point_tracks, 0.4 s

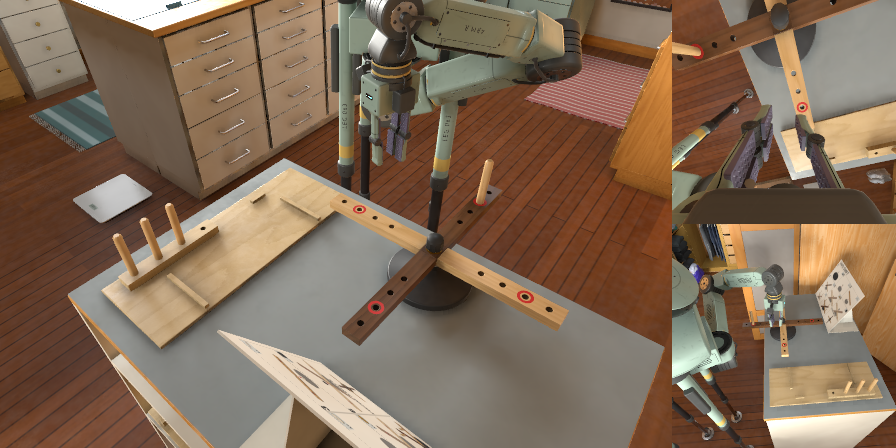R 94 -133 838, 3 74 67, -85 38 -38, 30. Base. Camera 685, -2 -74 -67
0: (389.2, 88.9, 0.757)
1: (396.9, 146.1, 0.847)
2: (375.1, 154.7, 0.829)
base: (0.000, 0.000, 0.000)

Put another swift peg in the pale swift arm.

0: (320.4, 97.4, 0.758)
1: (334.7, 153.9, 0.848)
2: (311.6, 162.5, 0.829)
